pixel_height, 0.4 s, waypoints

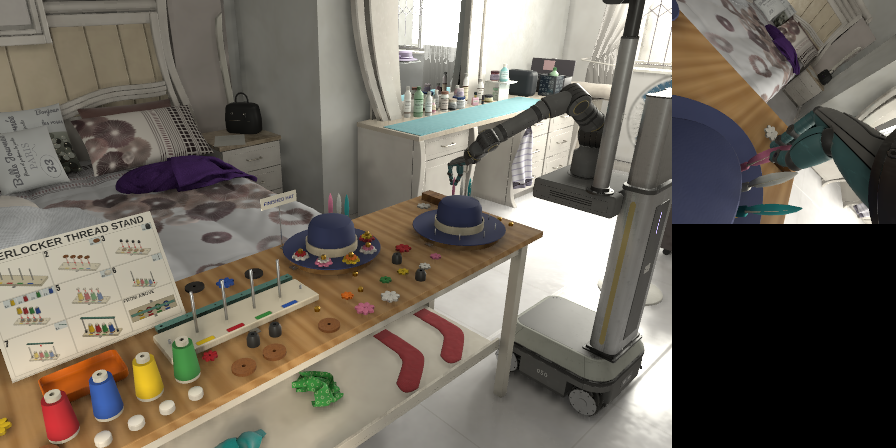R 424 625 1784, -5 100 8, -63 -9 77, 0, tips 12 31 105, 20 43 106, 6 45 106. Base. Camera 784, -1 40 92, 100 2 0

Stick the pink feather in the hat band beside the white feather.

R453181160500500500516t500493500i501513501m500507500 B500500500
